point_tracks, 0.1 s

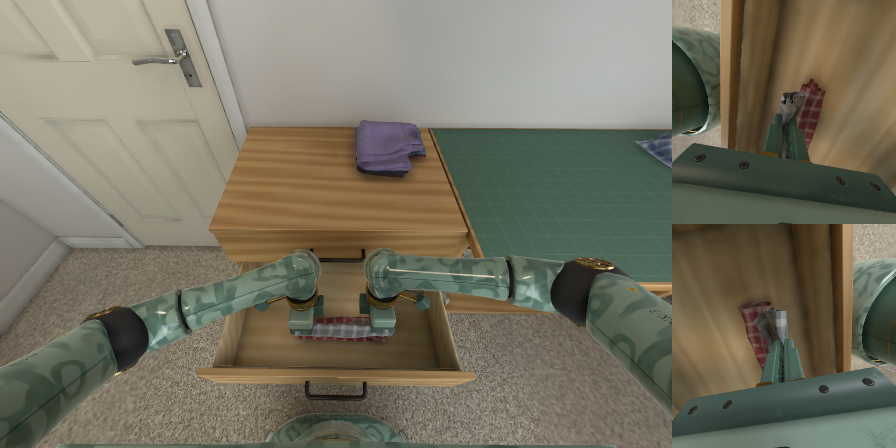R 97 250 614, 0 77 64, -1 64 -77, 4. L -71 253 611, 0 77 63, 1 -63 77, 6. Base. Head 0 52. Camera 1282, 0 -62 -78
0: (380.1, 296.1, 0.537)
1: (373.9, 320.0, 0.623)
2: (375.0, 329.2, 0.605)
10: (301.6, 297.7, 0.535)
11: (306.5, 321.4, 0.621)
12: (305.4, 331.6, 0.601)
base: (0.000, 0.000, 0.000)
head: (0.002, 0.901)

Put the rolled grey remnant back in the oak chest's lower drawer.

0: (377.8, 302.2, 0.566)
1: (372.6, 328.0, 0.644)
2: (373.6, 335.6, 0.627)
10: (303.2, 304.1, 0.562)
11: (307.4, 328.9, 0.643)
12: (306.4, 338.5, 0.622)
head: (0.002, 0.902)
